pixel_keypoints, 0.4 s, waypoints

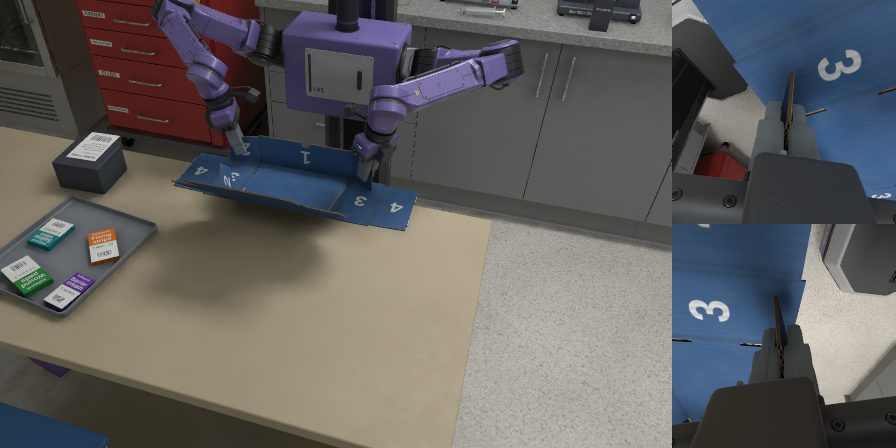R -239 -190 1497, 27 76 60, -2 -62 79, 7. L 70 -120 1413, -18 62 76, -80 36 -48, 7. Base. Camera 1716, 0 -76 -64

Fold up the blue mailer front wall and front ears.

R391331483407394493405388488 L514370494509425502518426491 B500500500
